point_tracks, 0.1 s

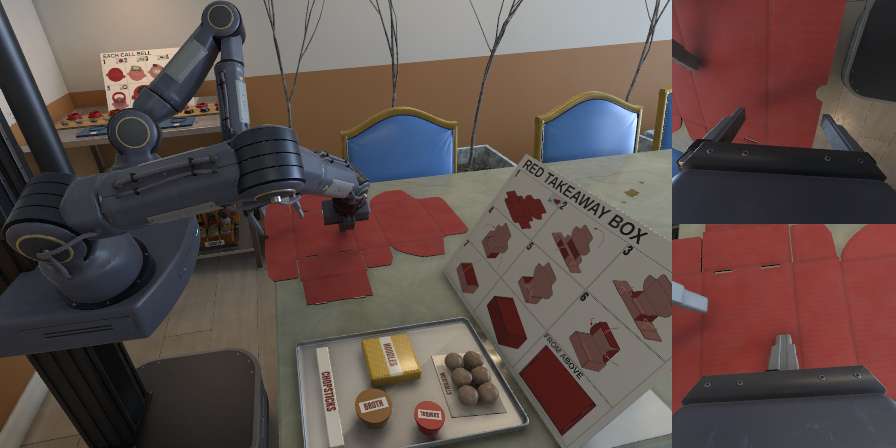R 19 7 1039, -4 42 91, 99 -12 11, 0. L -153 -5 1073, 38 76 52, -91 40 8, 110. Base. Camera 571, -5 -85 -52
0: (345.1, 204.9, 0.931)
1: (338.4, 226.3, 1.038)
2: (345.8, 225.3, 1.040)
10: (257.8, 185.4, 1.010)
11: (257.9, 230.5, 1.078)
12: (300.6, 211.4, 1.067)
base: (0.000, 0.000, 0.000)

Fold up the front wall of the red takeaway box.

0: (345.1, 207.0, 0.934)
1: (338.5, 228.4, 1.041)
2: (345.9, 227.5, 1.043)
10: (261.3, 183.0, 1.011)
11: (261.0, 228.2, 1.079)
12: (303.8, 208.9, 1.069)
